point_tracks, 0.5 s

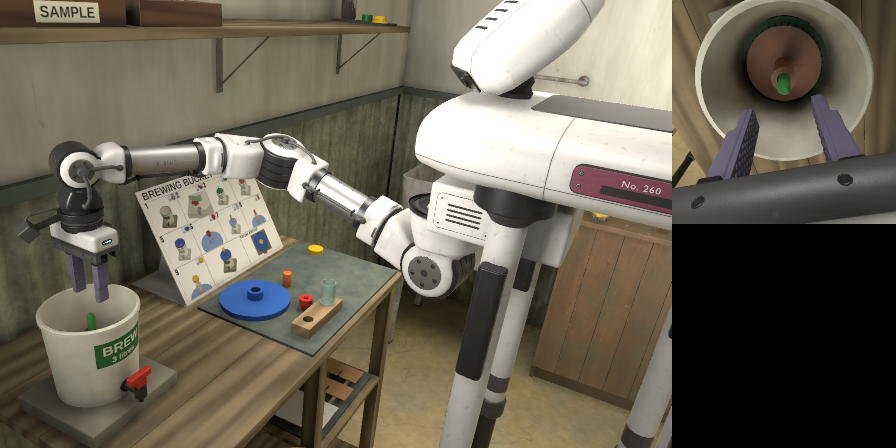R -426 113 911, -8 92 39, -87 -25 42, 48. Base. Camera 722, 8 -92 -39
0: (81.9, 224.6, 0.865)
1: (102.8, 294.1, 0.897)
2: (76.5, 282.4, 0.926)
base: (0.000, 0.000, 0.000)

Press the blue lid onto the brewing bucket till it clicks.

0: (135.0, 203.2, 0.940)
1: (155.7, 269.3, 0.968)
2: (123.8, 256.8, 1.003)
